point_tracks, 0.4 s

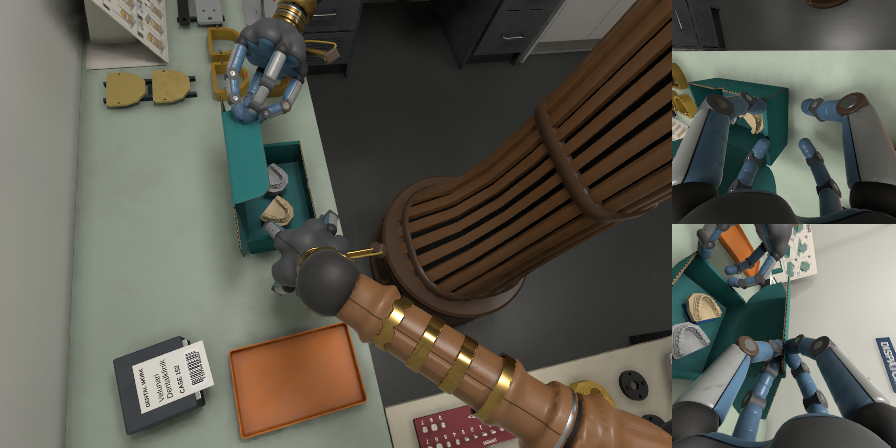R -156 -192 680, -36 92 -15, -81 -39 -44, 1, tips 0 -10 177, 12 1 177, 2 11 177, -10 -1 177. L -66 47 747, -20 -9 97, 78 59 22, 74, tips 0 47 179, 47 0 179, 0 -47 178, -47 0 179. Base. Camera 1624, 12 -39 -91
0: (272.7, 56.1, 0.698)
1: (252.2, 117.4, 0.684)
2: (241.2, 111.2, 0.675)
3: (0.000, -0.010, 0.177)
4: (0.012, 0.001, 0.177)
5: (0.002, 0.011, 0.177)
6: (-0.010, -0.001, 0.177)
10: (309.8, 258.1, 0.630)
11: (320.0, 260.8, 0.758)
12: (281.5, 233.0, 0.737)
13: (0.000, 0.047, 0.179)
14: (0.047, 0.000, 0.179)
15: (0.000, -0.047, 0.178)
16: (-0.047, 0.000, 0.179)
base: (0.000, 0.000, 0.000)

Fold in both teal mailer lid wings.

0: (269.2, 44.7, 0.674)
1: (254.5, 111.7, 0.673)
2: (243.2, 107.6, 0.668)
3: (0.001, 0.017, 0.157)
4: (-0.022, -0.003, 0.150)
5: (-0.004, -0.023, 0.151)
6: (0.024, 0.002, 0.150)
10: (309.3, 257.8, 0.636)
11: (319.9, 261.9, 0.763)
12: (280.9, 233.8, 0.743)
14: (0.043, 0.001, 0.179)
15: (-0.002, -0.048, 0.180)
